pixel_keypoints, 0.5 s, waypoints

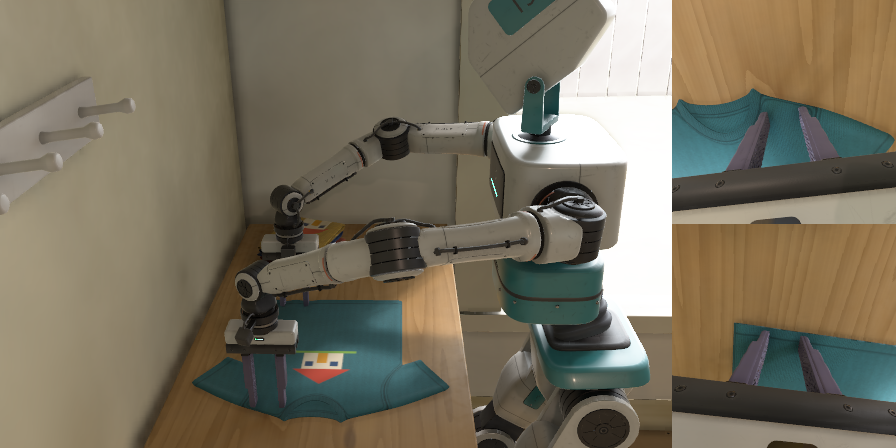R -100 183 1761, 4 91 41, 100 -1 -9, 45. L -131 338 1410, 4 91 40, -100 0 9, 45. Base. Camera 887, -4 -91 -40

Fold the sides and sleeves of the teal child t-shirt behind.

R454547501447613501470613501 L427685502417761501446762502 B499500500
